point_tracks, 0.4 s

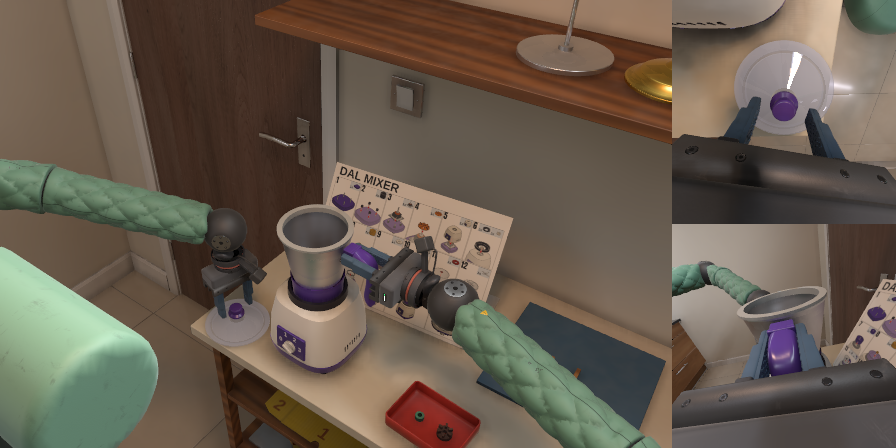R 33 58 1156, -79 -38 49, 62 -48 62, 29. L -221 177 1377, 0 79 61, -78 38 -50, 56. Base. Camera 1039, 0 -79 -61
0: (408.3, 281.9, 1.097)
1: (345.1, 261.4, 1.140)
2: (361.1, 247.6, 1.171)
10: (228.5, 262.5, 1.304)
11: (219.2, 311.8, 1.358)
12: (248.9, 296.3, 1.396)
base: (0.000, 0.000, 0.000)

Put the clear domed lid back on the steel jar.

0: (408.2, 282.3, 1.097)
1: (349.8, 257.3, 1.149)
2: (356.5, 251.5, 1.162)
10: (228.9, 264.2, 1.307)
11: (219.4, 313.2, 1.361)
12: (249.1, 297.7, 1.399)
